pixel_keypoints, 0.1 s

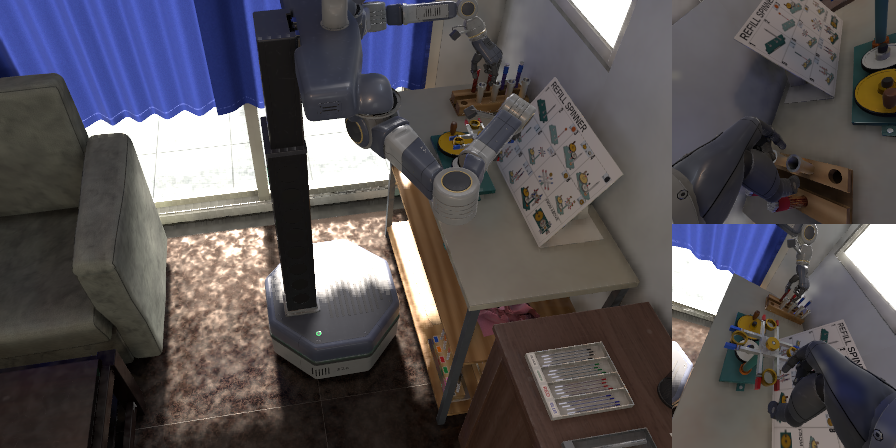R 430 -204 1549, 1 66 75, 26 -73 63, 31, tips 15 15 124, 15 78 125, 7 43 69, -10 41 60, -21 40 55. L 493 -487 1928, 1 66 76, -76 -49 43, 28, tips 15 -17 124, 15 -77 125, 7 -43 74, -10 -40 66, -21 -39 60. Base. Camera 2069, -2 -66 -75

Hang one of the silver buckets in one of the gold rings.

R671340490659404489664384491t500499500i500501500m500501504r500500503l500500502 L652235499638277501652287498t500500500i500500500m500500500r500500500l500500500 B500500500
